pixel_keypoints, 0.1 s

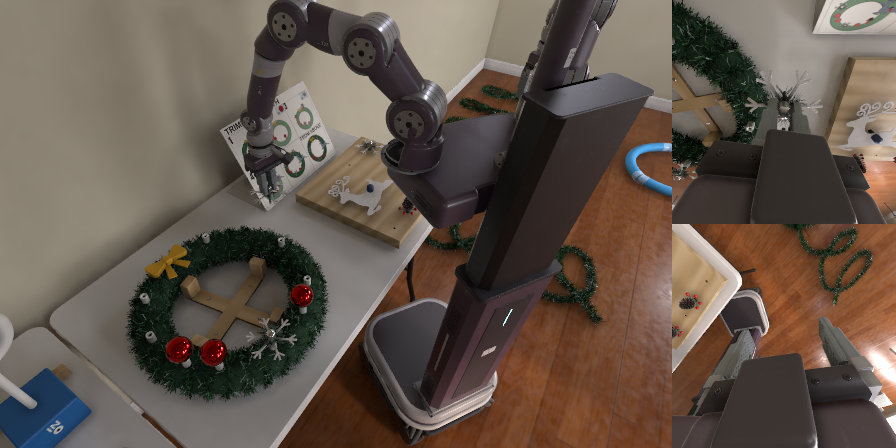R 637 -428 1287, 0 72 69, 92 -27 29, 94. L -196 -105 1148, 1 72 69, 69 -50 51, 20. Base. Camera 1652, 0 -72 -70

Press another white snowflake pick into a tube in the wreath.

R708245500681306500708297500 L407400474416450471410456480 B500500500
